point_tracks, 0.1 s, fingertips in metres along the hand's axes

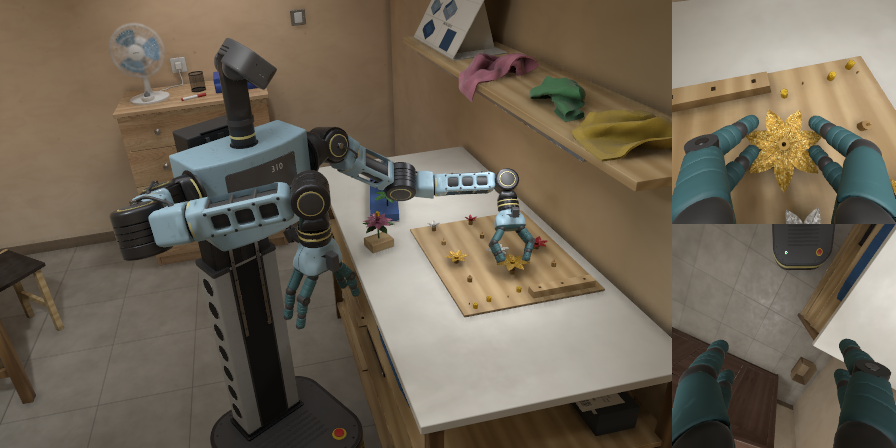R -25 144 1046, 8 87 48, 76 -37 53, 112, tips 19 -66 131, 19 66 131, -19 66 131, -19 -66 131. L 501 93 1589, 3 98 -20, -99 5 9, 51, tips 19 33 131, 19 -34 131, -19 -36 131, -19 36 131. Base. Camera 956, -8 -87 -48
0: (315.3, 245.3, 0.988)
1: (293.3, 316.4, 1.011)
2: (348.1, 285.1, 1.081)
3 thumb: (0.019, -0.066, 0.131)
4 index: (0.019, 0.066, 0.131)
5 middle: (-0.019, 0.066, 0.131)
6 ring: (-0.019, -0.066, 0.131)
10: (508.2, 214.7, 1.613)
11: (499.4, 256.7, 1.592)
12: (525.1, 255.5, 1.585)
13 thumb: (0.019, 0.033, 0.131)
14 index: (0.019, -0.034, 0.131)
15 middle: (-0.019, -0.036, 0.131)
16 ring: (-0.019, 0.036, 0.131)
base: (0.000, 0.000, 0.000)

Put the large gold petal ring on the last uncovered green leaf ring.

0: (315.2, 245.2, 0.988)
1: (293.2, 316.4, 1.011)
2: (348.0, 285.0, 1.081)
10: (508.2, 214.4, 1.613)
11: (499.5, 256.4, 1.591)
12: (525.0, 255.2, 1.585)
15 middle: (-0.019, -0.032, 0.131)
16 ring: (-0.019, 0.032, 0.131)
